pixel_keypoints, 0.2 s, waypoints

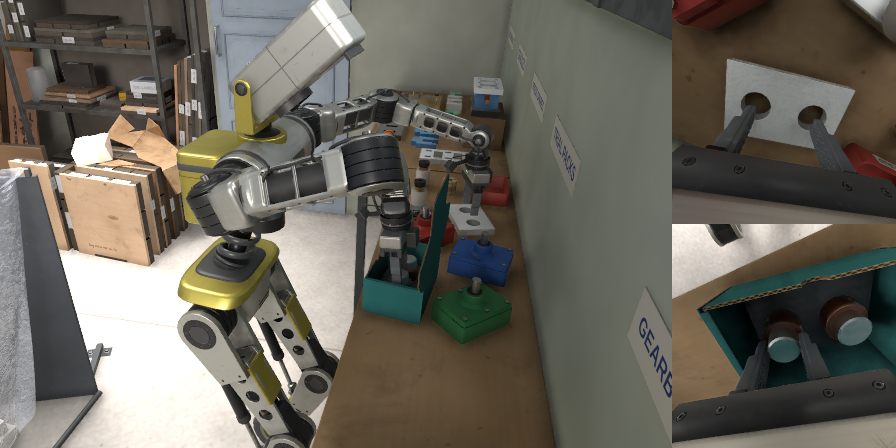R 142 111 1144, 11 90 43, 36 -44 83, 36. L 394 -55 1507, -1 88 48, -5 -48 88, 68. Base. Camera 718, 1 -88 -47

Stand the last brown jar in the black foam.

R559508505561583518563575492 L638414500 B500500500
